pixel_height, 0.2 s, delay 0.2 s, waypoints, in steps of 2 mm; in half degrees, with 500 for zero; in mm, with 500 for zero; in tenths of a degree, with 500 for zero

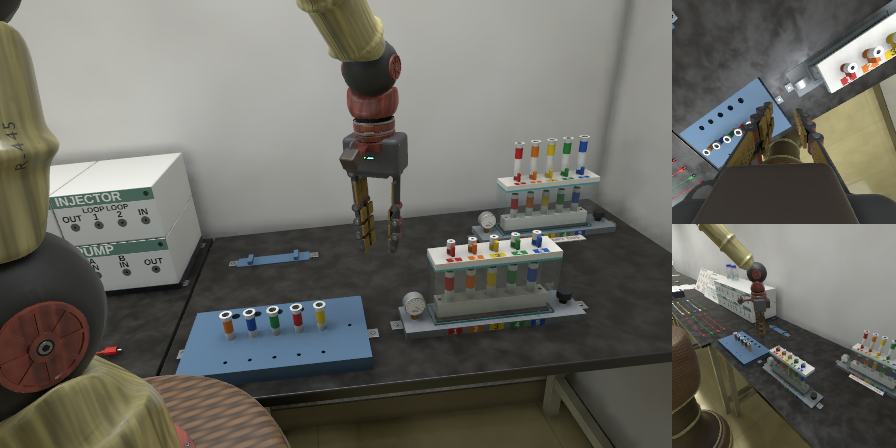R 44 356 687, 0 100 1, 89 0 -46, 35. Base. Camera 1352, -4 43 90, 100 9 0

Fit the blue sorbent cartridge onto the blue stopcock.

R339252489500534501500 B500500500
